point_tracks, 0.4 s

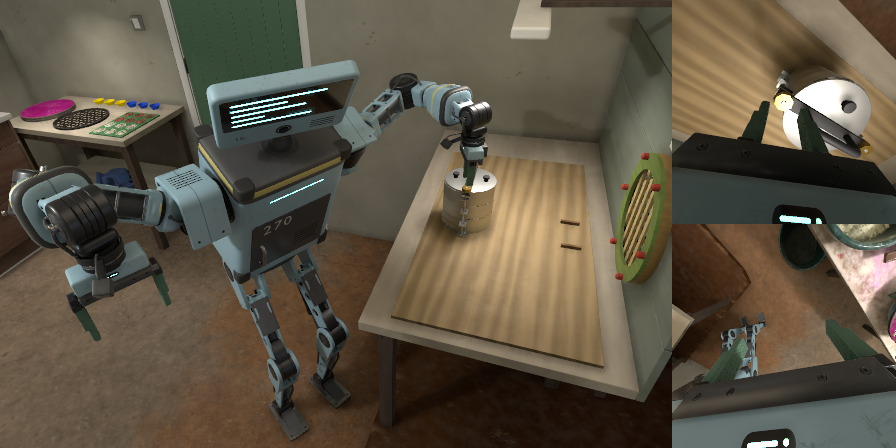R -352 155 762, 7 81 58, -79 40 -47, 110. L 421 -147 1409, 7 81 58, 3 -59 81, 40. Base. Camera 973, -7 -81 -58
0: (104.2, 260.2, 0.692)
1: (166.7, 295.2, 0.792)
2: (90.8, 332.9, 0.732)
10: (471.2, 142.3, 1.339)
11: (465.3, 172.2, 1.434)
12: (469.2, 181.7, 1.385)
base: (0.000, 0.000, 0.000)

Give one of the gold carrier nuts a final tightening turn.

10: (470.3, 150.5, 1.355)
11: (464.9, 179.4, 1.449)
12: (468.0, 189.1, 1.401)
